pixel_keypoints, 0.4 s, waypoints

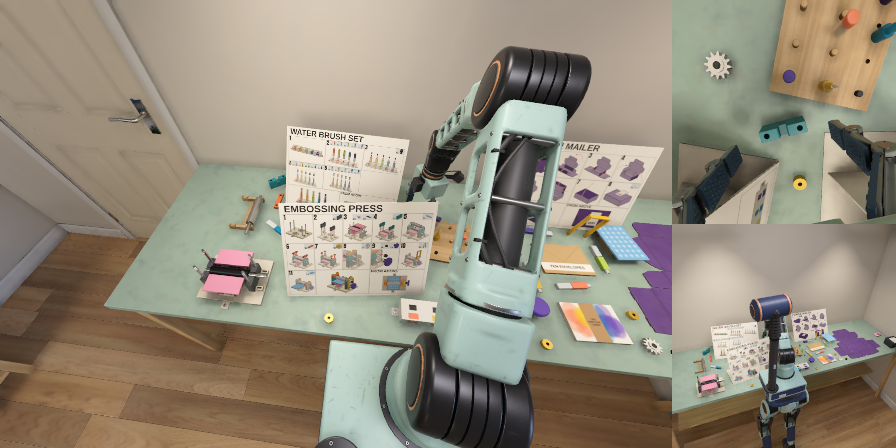R 283 -40 874, 1 60 80, 25 77 -58, 120. Base. Head 6 53. Camera 756, 0 -60 -80

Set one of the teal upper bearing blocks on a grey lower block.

R585458541570474527583511547 B500500500
